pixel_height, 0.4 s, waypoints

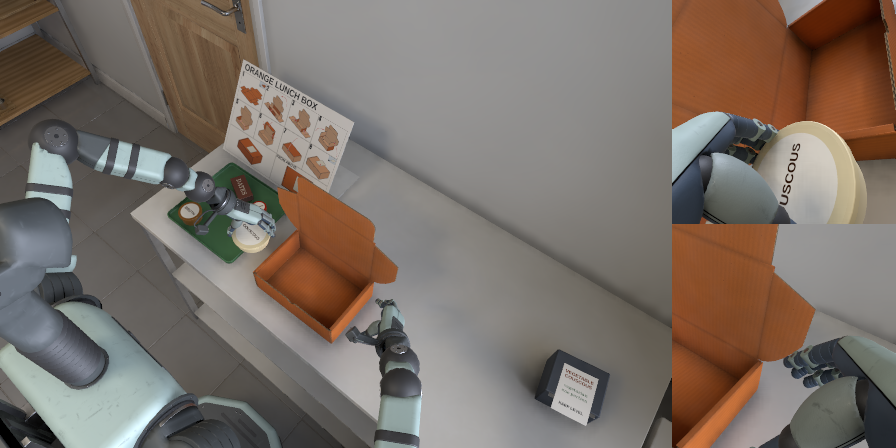R 70 968 422, -48 81 32, 55 0 83, 81, tips 12 -10 103, 18 89 104, 4 90 105, -11 90 102. L -215 1028 687, -1 100 0, -100 -1 -4, 81, tips 13 16 100, 18 -92 103, 3 -90 105, -11 -87 102. Base. Camera 1166, 0 82 57, 100 0 0

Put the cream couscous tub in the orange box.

R368320198500499500500t500501500i500500500m499500500r500500500 L289257136500500499499t498492502i499512504m500505501r501502500 B500500500
